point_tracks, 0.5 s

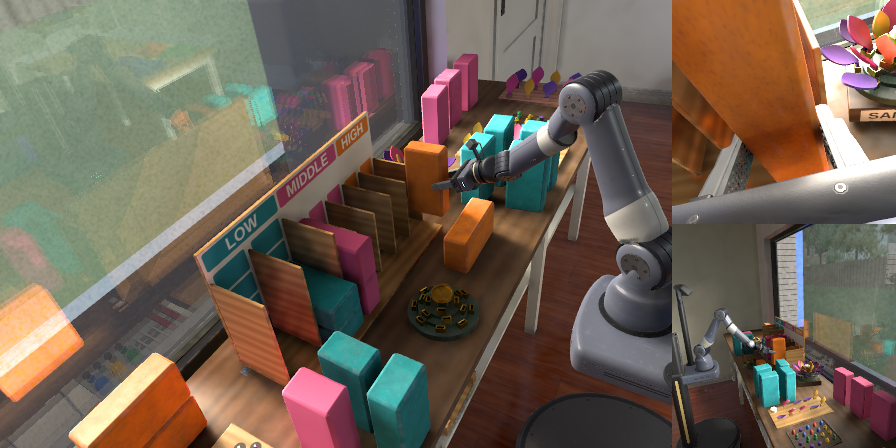R 317 -130 1541, -68 12 72, 54 -58 61, 54. Base. Camera 1094, -16 -79 -60
0: (474.2, 172.3, 1.455)
1: (434.3, 186.6, 1.519)
2: (444.5, 173.8, 1.564)
base: (0.000, 0.000, 0.000)

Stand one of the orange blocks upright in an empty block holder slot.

0: (460.9, 185.2, 1.508)
1: (423.1, 198.2, 1.573)
2: (433.0, 185.9, 1.617)
